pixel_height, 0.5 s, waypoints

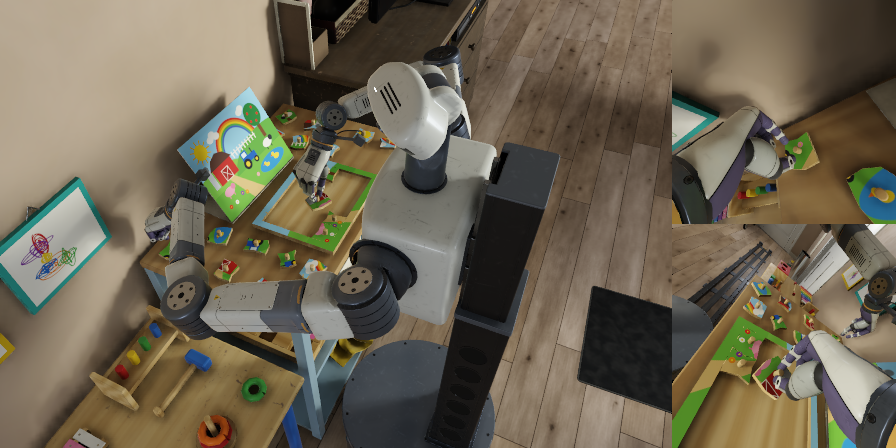R -103 1029 1040, -2 100 -3, -57 -3 -82, 1, tips 15 35 124, 17 57 125, 7 45 63, -10 42 56, -22 42 50. L -483 1046 922, -3 100 1, 96 3 -29, 9, tips 15 -30 124, 15 -64 125, 7 -44 74, -10 -40 66, -22 -39 60. Base. Camera 1108, -4 74 67, 100 5 0

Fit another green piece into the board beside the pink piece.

R306215061499437500499t502511497i501490496m500499500r500500500l501500500 L168238057500497501501t500500500i500501500m500500500r500500500l500500500 B500500500
